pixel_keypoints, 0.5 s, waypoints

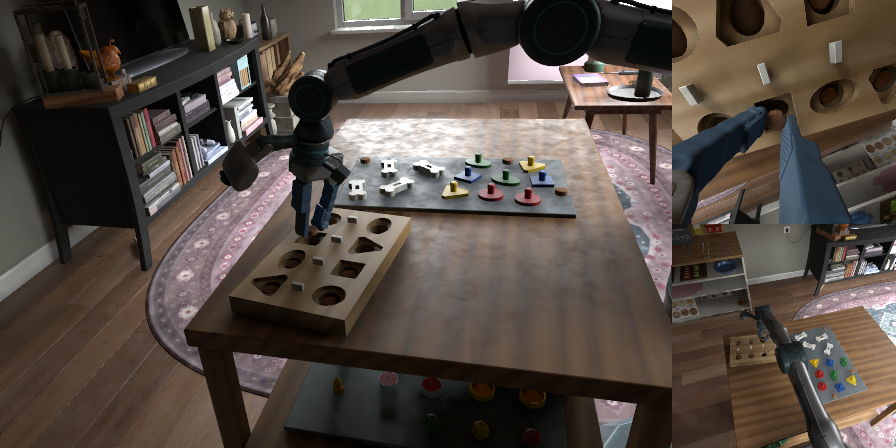R -59 8 997, -10 89 44, -82 18 -54, 22. Base. Camera 529, -8 -88 -47

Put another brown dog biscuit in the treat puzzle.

R471422502475508500459514503 B500500500
